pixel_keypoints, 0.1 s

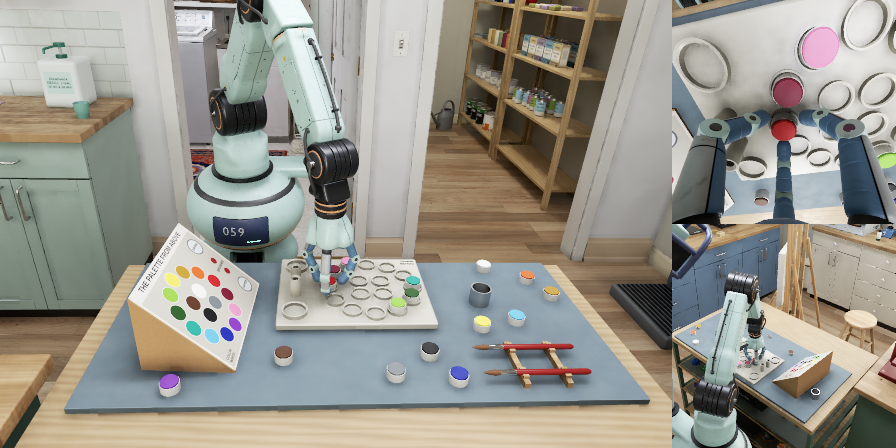R -15 113 973, -3 89 45, 80 29 -53, 40, tips 0 -28 147, 24 14 147, -24 14 147. Base. Camera 591, 3 -89 -45

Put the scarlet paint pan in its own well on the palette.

R491493492477565494504582491t500498500i502501500m498502500 B500500500
